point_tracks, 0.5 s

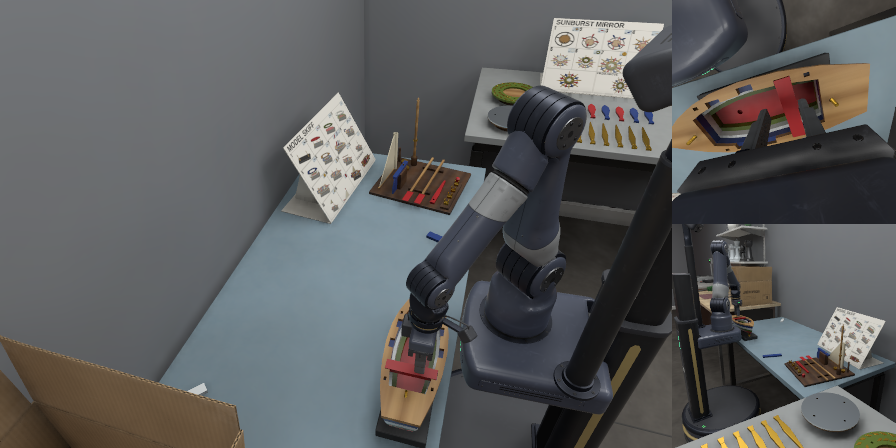R 181 282 1032, 4 77 64, -30 62 -73, 42. Base. Camera 1788, -4 -77 -64
0: (425.2, 320.3, 0.955)
1: (423.2, 345.2, 1.054)
2: (418.2, 369.2, 1.009)
base: (0.000, 0.000, 0.000)

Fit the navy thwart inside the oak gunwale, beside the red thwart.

0: (420.6, 269.6, 1.031)
1: (420.2, 297.1, 1.130)
2: (413.4, 317.1, 1.086)
